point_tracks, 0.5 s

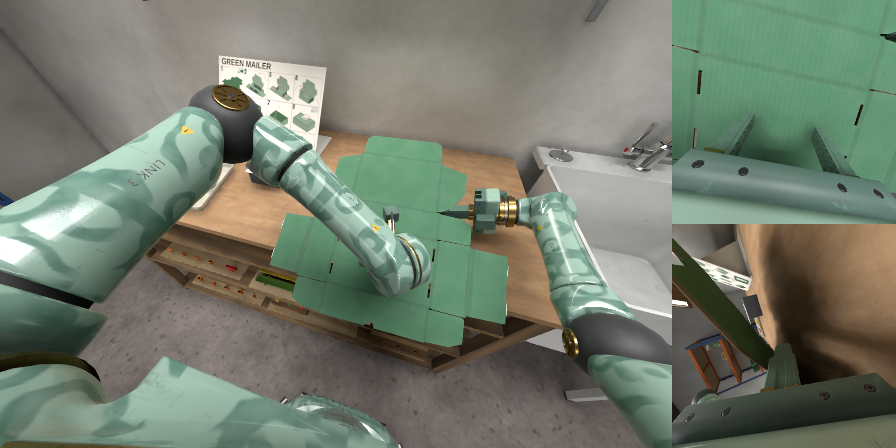R 279 -32 593, -87 -3 50, 34 70 63, 0. L 118 79 521, 16 11 98, 96 22 -18, 80. Base. Head 17 50. Camera 1295, 0 -64 -77
0: (496.0, 211.1, 0.533)
1: (440.3, 208.2, 0.586)
2: (440.6, 213.8, 0.599)
10: (389.9, 259.7, 0.403)
11: (407.5, 262.5, 0.512)
12: (364.5, 251.8, 0.530)
base: (0.000, 0.000, 0.000)
head: (0.296, 0.872)

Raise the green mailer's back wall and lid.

0: (496.1, 211.2, 0.533)
1: (440.4, 208.3, 0.586)
2: (440.7, 213.8, 0.599)
10: (386.1, 268.1, 0.434)
11: (405.4, 260.7, 0.542)
12: (364.7, 250.7, 0.560)
